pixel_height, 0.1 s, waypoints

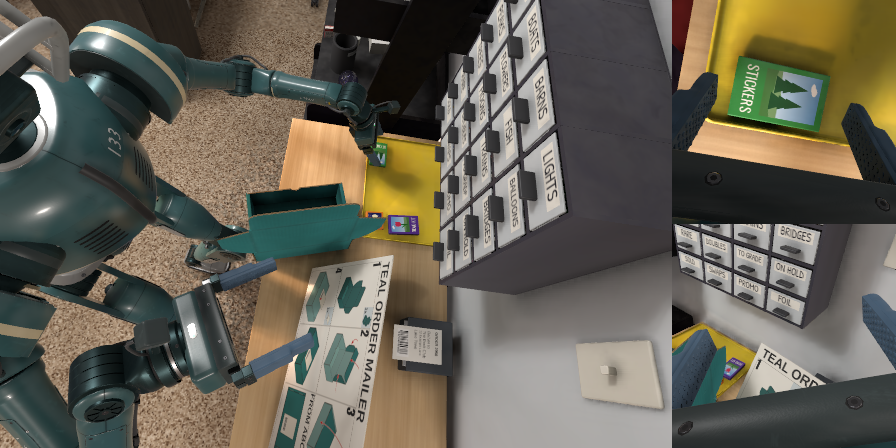R -19 458 64, 90 7 43, 43 -36 -83, 110. L 211 869 569, 49 87 -5, -12 1 -99, 94. Base. Camera 917, 10 93 35, 99 -10 0

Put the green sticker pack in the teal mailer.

R283301460 L377150033500500500500 B500500500
